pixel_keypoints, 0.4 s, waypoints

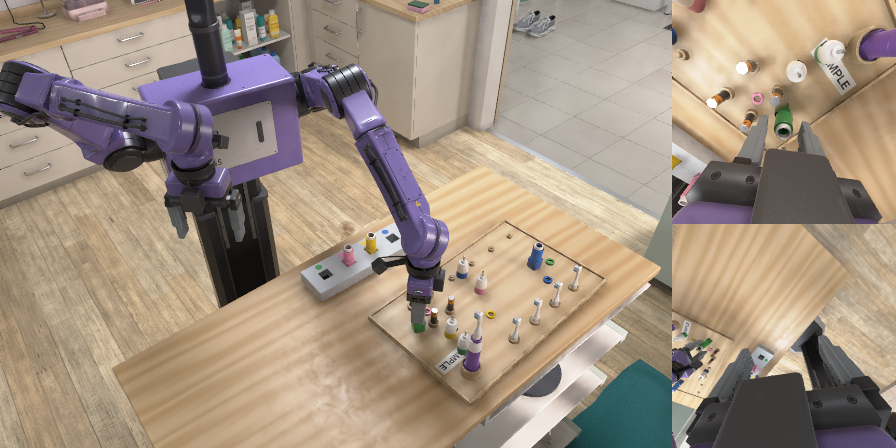R -221 11 981, 5 75 66, -99 -5 13, 94. L 180 183 1195, 5 76 65, -23 65 -73, 44. Base. Camera 1004, -5 -76 -65

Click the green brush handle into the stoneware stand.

R361426500 L584578513580652513583618512 B500500500
